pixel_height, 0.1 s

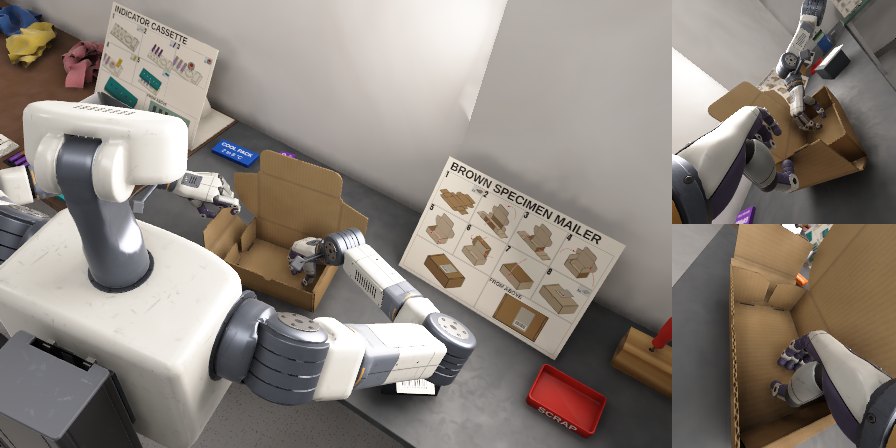R -14 1118 868, -12 99 -7, -54 -1 84, 25, tips 16 26 124, 21 66 124, 4 67 123, -12 70 121, -28 72 110. L -194 997 941, 49 87 6, -85 47 22, 27, tips 16 -18 106, 16 -76 108, 6 -44 74, -10 -40 66, -21 -39 60. Base. Camera 1134, 5 73 68, 100 -6 0

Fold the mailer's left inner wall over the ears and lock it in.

R300279003499500501497t499504500i500501501m500501502r500500500l500500500 L233217140499504501501t500501500i500500500m500500500r500500500l500500500 B500500500
